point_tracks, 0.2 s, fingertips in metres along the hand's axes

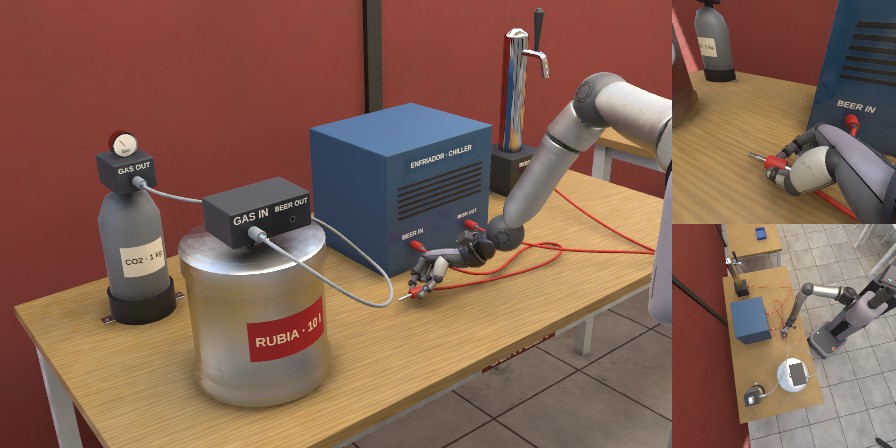R 158 129 1459, -53 85 -3, -55 -32 77, 4, tips 13 29 104, 13 53 105, 6 38 53, -8 36 47. Base. Camera 749, -4 -91 -41
0: (449.6, 237.1, 1.463)
1: (420.8, 292.3, 1.450)
2: (413.0, 287.5, 1.468)
3 thumb: (0.013, 0.029, 0.104)
4 index: (0.013, 0.053, 0.105)
5 middle: (0.006, 0.038, 0.053)
6 ring: (-0.008, 0.036, 0.047)
base: (0.000, 0.000, 0.000)

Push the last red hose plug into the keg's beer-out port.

0: (457.5, 225.0, 1.426)
1: (422.8, 278.7, 1.424)
2: (417.5, 274.4, 1.441)
3 thumb: (0.016, 0.053, 0.092)
4 index: (0.018, 0.028, 0.094)
5 middle: (0.006, 0.038, 0.052)
